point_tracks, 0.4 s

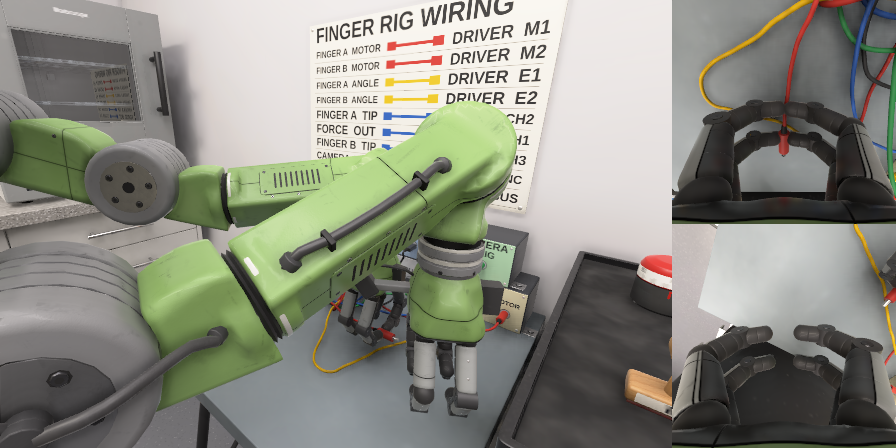R 106 182 373, -2 95 32, 14 -32 94, 20, tips 18 -18 130, 18 18 131, -18 18 131, -18 -18 131. L 60 179 552, -1 95 32, 66 -24 71, 0, tips 18 7 132, 18 -6 131, -18 -10 129, -18 11 129. Base. Camera 370, 1 -95 -32
0: (443.1, 291.5, 0.334)
1: (432.6, 401.5, 0.354)
2: (428.0, 373.4, 0.391)
3: (0.018, -0.018, 0.130)
4: (0.018, 0.018, 0.131)
5: (-0.018, 0.018, 0.131)
6: (-0.018, -0.018, 0.131)
10: (374.6, 266.0, 0.514)
11: (374.7, 329.4, 0.560)
12: (367.6, 335.0, 0.545)
13: (0.018, 0.007, 0.132)
14: (0.018, -0.006, 0.131)
15: (-0.018, -0.010, 0.129)
16: (-0.018, 0.011, 0.129)
base: (0.000, 0.000, 0.000)

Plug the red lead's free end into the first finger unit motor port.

0: (443.3, 291.7, 0.334)
1: (432.9, 401.7, 0.354)
2: (428.2, 373.5, 0.392)
10: (377.2, 260.5, 0.516)
11: (376.9, 324.1, 0.561)
12: (369.8, 329.6, 0.547)
13: (0.018, -0.012, 0.116)
14: (0.018, 0.021, 0.108)
15: (-0.018, 0.014, 0.111)
16: (-0.018, -0.013, 0.111)
